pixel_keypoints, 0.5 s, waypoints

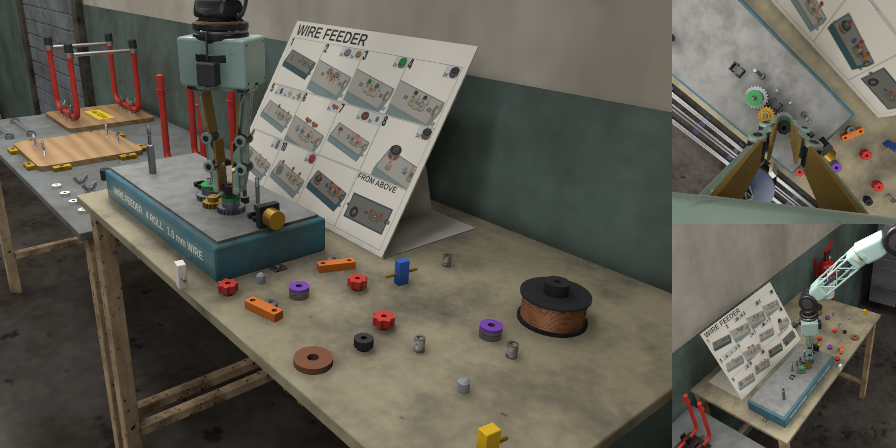R -187 -81 1123, -1 92 38, 95 12 -27, 24. Base. Camera 1308, 1 -92 -38

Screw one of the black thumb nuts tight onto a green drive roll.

R389331501378430498409433504 B500500500
